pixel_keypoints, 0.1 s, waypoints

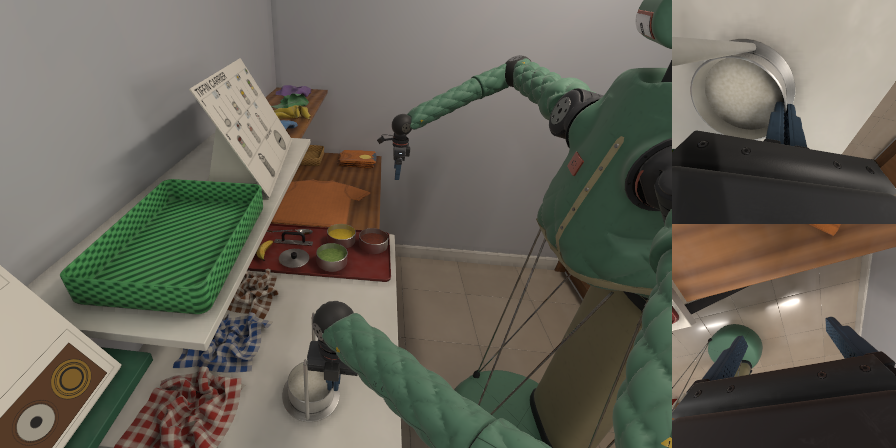R 270 -234 1603, -2 84 54, 12 -53 84, 110. L -7 376 849, -2 84 54, 99 8 -9, 3. Base. Camera 827, 2 -84 -54

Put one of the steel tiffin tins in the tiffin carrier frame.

R562382500560429500559411500 L497688502499739502492738501 B500500500
